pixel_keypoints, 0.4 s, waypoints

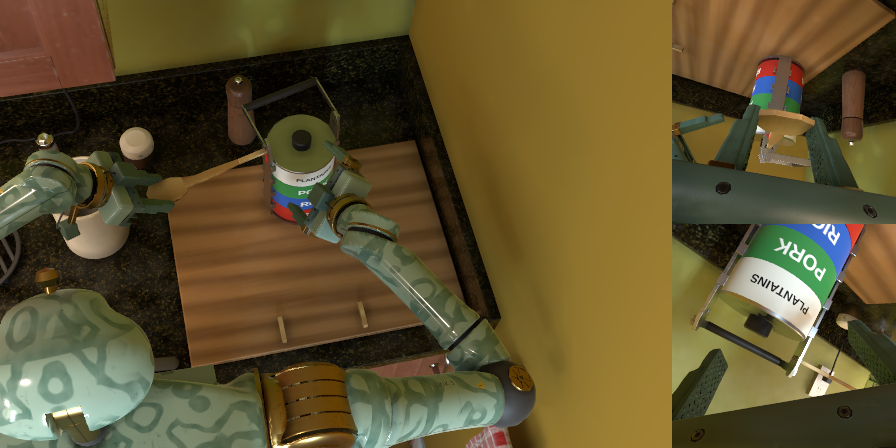R -38 -75 1473, -42 -46 78, -50 84 22, 110. L -286 -50 1440, 59 5 81, -47 -80 39, 43. Base. Camera 1489, 5 -47 -88

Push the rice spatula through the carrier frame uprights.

R507479500 L323409520371402517384439520 B500500500
